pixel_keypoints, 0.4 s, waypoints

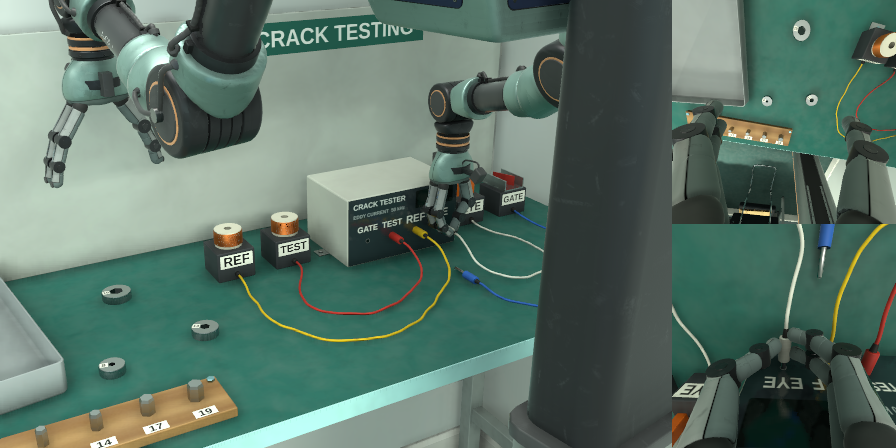R 211 4 1457, 2 93 36, -82 22 -53, 6, tips 0 -11 143, 12 12 145, -12 12 145. L -317 -83 1086, 1 92 38, 79 -24 56, 126, tips 0 75 145, 12 -74 147, -12 -74 147. Base. Camera 616, 0 -92 -38

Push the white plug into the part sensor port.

R610405508611495506604498508t500517492i500486495m500485494 L261280501 B499500500
